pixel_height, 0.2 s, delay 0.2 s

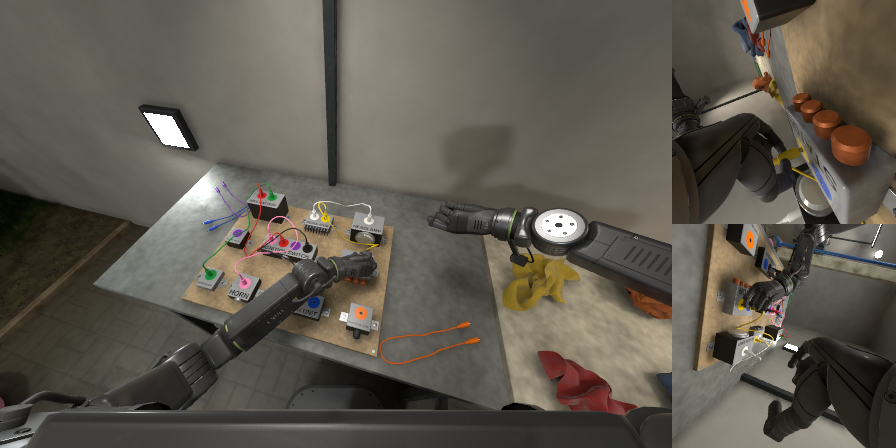R 258 402 364, -13 50 86, -99 0 -15, 31, tips 13 9 91, 13 70 92, 5 36 62, -8 34 55, -18 32 50. L 84 564 349, 33 42 85, -94 1 35, 0, tips 13 -30 89, 16 -48 91, 6 -38 52, -9 -36 47, -18 -35 43. Base. Head 0 50. Camera 621, 0 77 64, 100 0 0

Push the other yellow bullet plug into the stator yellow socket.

R442214220500500500501t500500500i500500500m500500499r500500500l500500500 L363256050500500500499t505476483i506523481m500500500r500500500l500500500 B500500500 E499500
